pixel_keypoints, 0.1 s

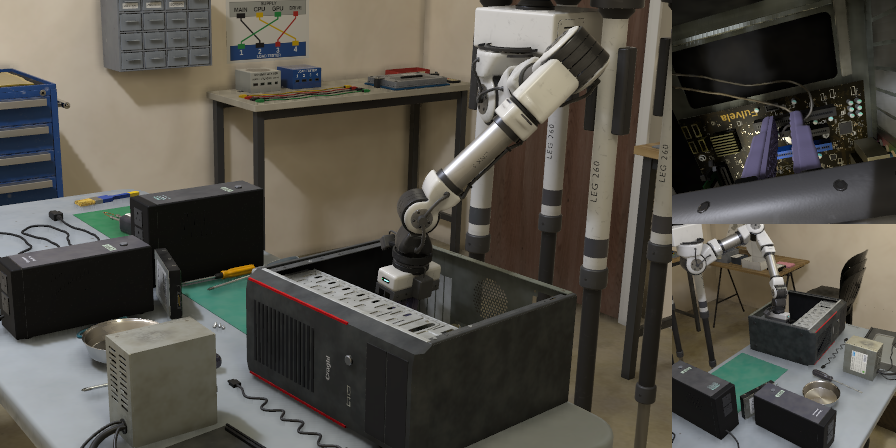R 118 185 1773, -10 92 37, 77 -16 62, 14. Base. Camera 731, 1 -96 -28

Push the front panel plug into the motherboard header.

R572561497555651502565646500 B500500500
